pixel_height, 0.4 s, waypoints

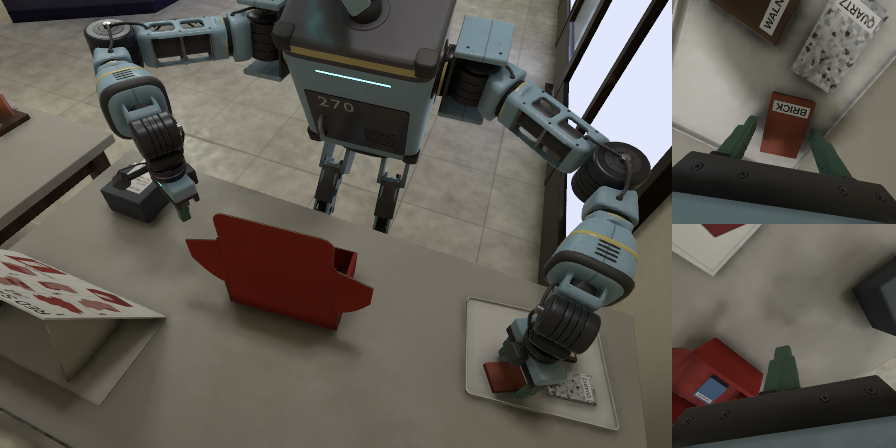R -301 643 573, -1 100 0, -68 -1 73, 0. L 378 751 284, 0 100 1, 10 1 -99, 72. Base. Camera 778, 3 76 65, 100 -4 0

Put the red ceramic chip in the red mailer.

R183213135500500500501 L511372020500500500500 B500500500
